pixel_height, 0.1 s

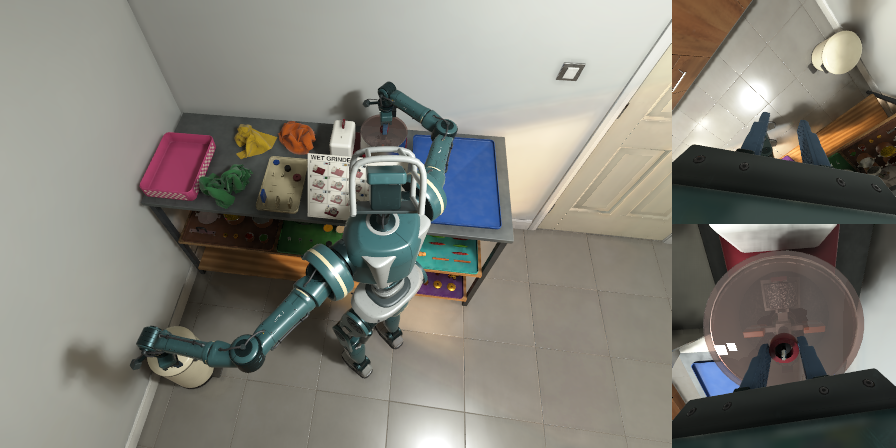R 161 1362 1338, 0 100 0, -2 0 100, 38. L -587 1379 339, 0 100 -1, -43 1 90, 40. Base. Camera 1578, -4 85 52, 100 4 0

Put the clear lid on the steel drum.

R383129208500500500463 L176357199 B500500500
